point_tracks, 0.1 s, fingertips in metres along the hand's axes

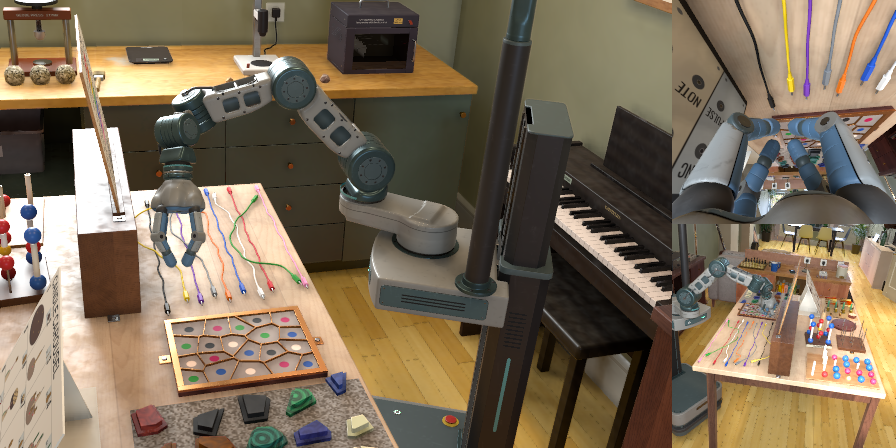R -318 70 1627, 3 100 -8, 81 -7 -58, 22, tips 0 -21 158, 21 0 157, 0 20 157, -21 0 157. Base. Camera 925, 7 -89 -45
0: (177.3, 198.5, 1.637)
1: (171.0, 257.8, 1.639)
2: (185.4, 256.9, 1.615)
3 thumb: (0.000, -0.021, 0.158)
4 index: (0.021, 0.000, 0.157)
5 middle: (0.000, 0.020, 0.157)
6 ring: (-0.021, 0.000, 0.157)
base: (0.000, 0.000, 0.000)

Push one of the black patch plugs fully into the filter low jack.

0: (167.5, 210.1, 1.620)
1: (163.8, 270.1, 1.625)
2: (179.9, 268.8, 1.605)
5 middle: (0.000, 0.021, 0.158)
